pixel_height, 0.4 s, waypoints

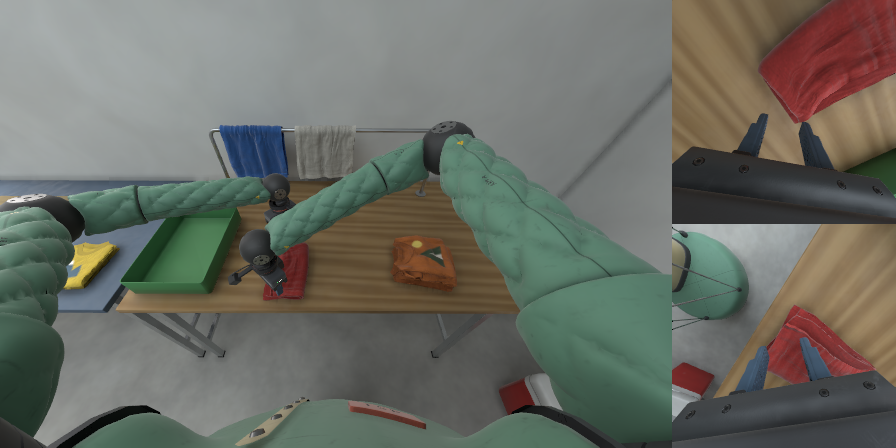R -193 649 344, -2 100 3, -74 -3 67, 44. L -193 650 573, -1 100 -3, -73 -3 -69, 44. Base. Head 0 46. Camera 733, 0 73 69, 100 0 0

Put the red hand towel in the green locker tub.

R277286074504532502500 L287234074497468502500 B500500500
